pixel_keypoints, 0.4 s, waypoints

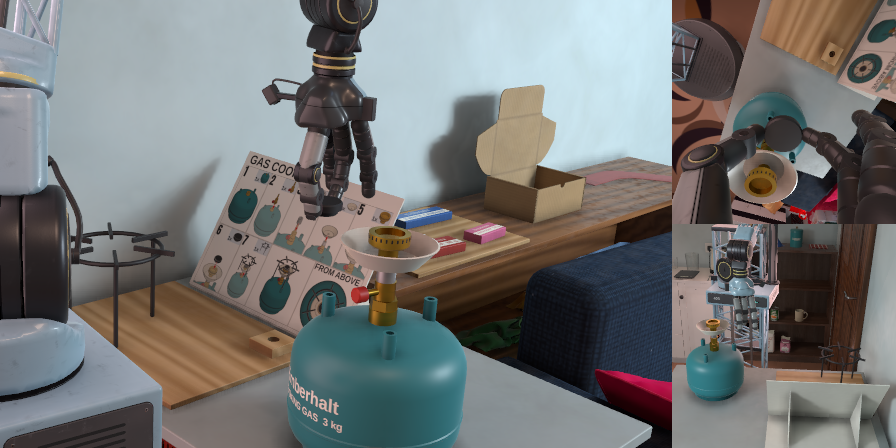R -16 -39 1376, -7 95 31, 40 -26 88, 47, tips 0 -37 176, 30 97 175, 0 33 178, -30 94 176. Camera 1454, 7 -95 -30

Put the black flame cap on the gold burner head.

R553310446543449450547433445t500509498i500498501m500485496r500500500
